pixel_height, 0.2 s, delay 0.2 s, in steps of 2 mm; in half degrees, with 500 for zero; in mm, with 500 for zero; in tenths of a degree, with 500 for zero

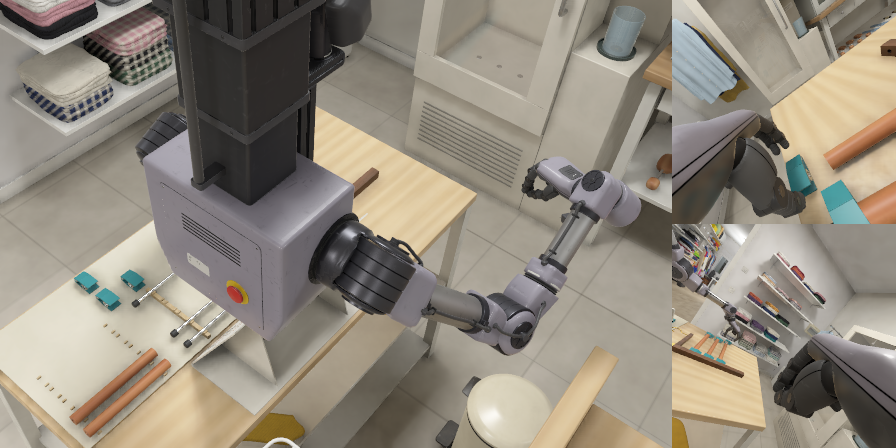R 476 1087 1148, -26 87 42, -46 -50 74, 0, tips 13 40 124, 21 50 125, 5 49 125, -12 41 60, -27 39 55. L -151 1379 1623, 8 100 6, -61 9 -79, 61, tips 15 -8 124, 24 -83 126, 5 -83 125, -12 -41 58, -27 -39 53. Base. Camera 2231, 4 73 69, 100 -5 0

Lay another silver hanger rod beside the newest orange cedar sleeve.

R528189572500500500501t500503499i500498499m500499499r500500500l500500500 L245147440498474500498t500497500i500500500m500499500r500501508l500502506
